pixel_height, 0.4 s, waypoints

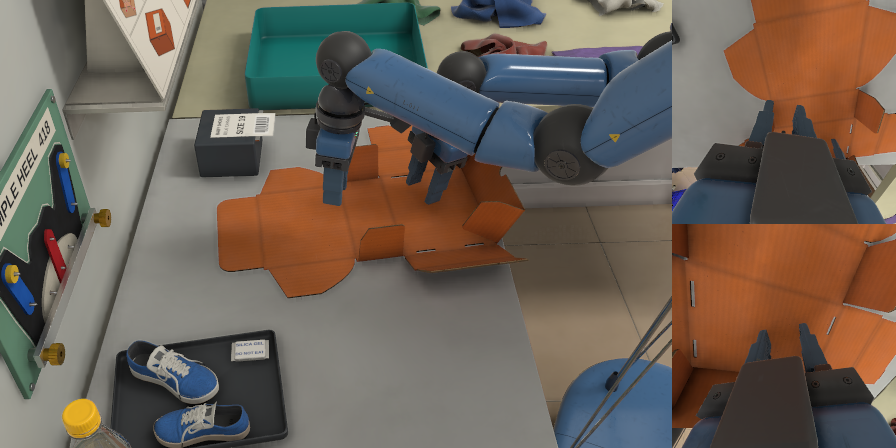R 127 790 1009, -21 98 4, -55 -15 82, 43. L -24 705 901, -9 100 1, 19 0 98, 30. Base. Camera 826, -2 65 76, 100 3 0

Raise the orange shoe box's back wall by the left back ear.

R423186036 L334188120 B508395607
